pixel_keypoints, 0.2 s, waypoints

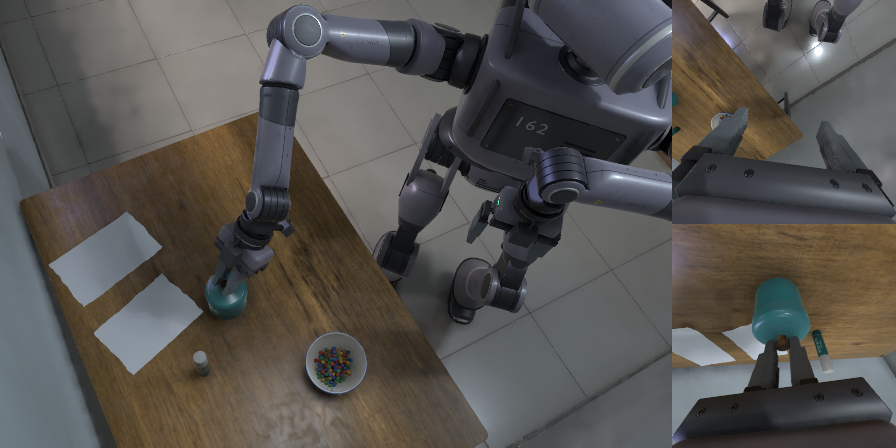R -210 113 1100, -45 71 54, 72 65 -25, 19. L 278 32 967, -12 47 88, 95 32 -4, 94. Camera 1146, 12 -47 -88

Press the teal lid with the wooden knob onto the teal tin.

R412521501379573504399601500 L693475499696545499631512500
